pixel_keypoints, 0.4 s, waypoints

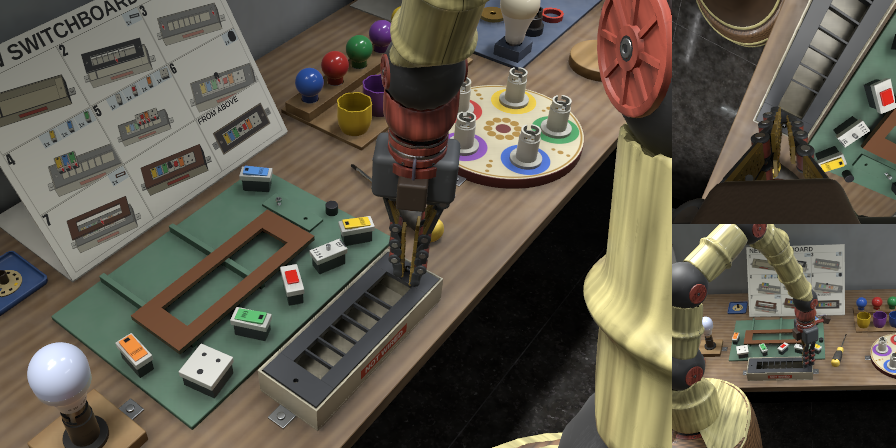R 89 48 961, 1 73 68, -99 -11 13, 7. Camera 1533, -1 -73 -68

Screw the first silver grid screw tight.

R572446500576561497559551503
